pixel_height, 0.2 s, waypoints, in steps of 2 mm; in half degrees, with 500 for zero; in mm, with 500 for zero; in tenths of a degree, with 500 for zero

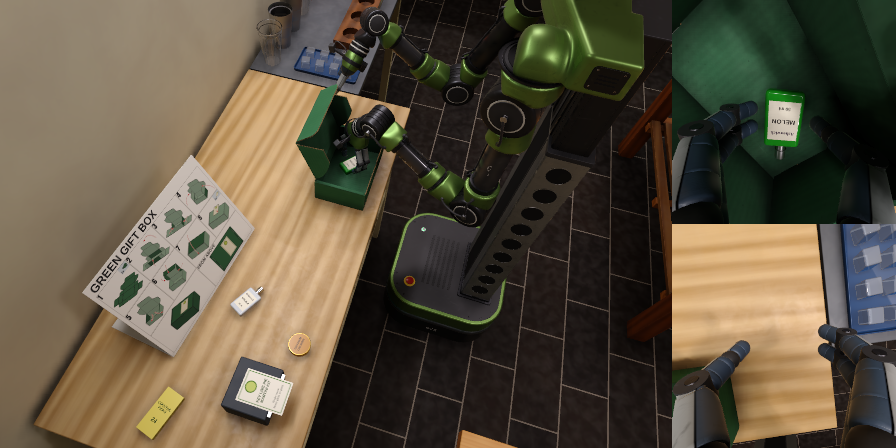R 42 1097 1217, -32 93 18, 35 -6 94, 75, tips 0 -47 145, 12 45 147, -12 46 147. L 83 1192 971, -9 99 -6, -54 0 84, 57, tips 0 37 145, 12 -37 147, -12 -36 147. Base. Camera 2089, 2 85 52, 100 -3 0

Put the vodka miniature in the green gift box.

R338082496t500500500i500500500m500500500 L351149473500500500501t500500500i500500500m500500500 B500500500
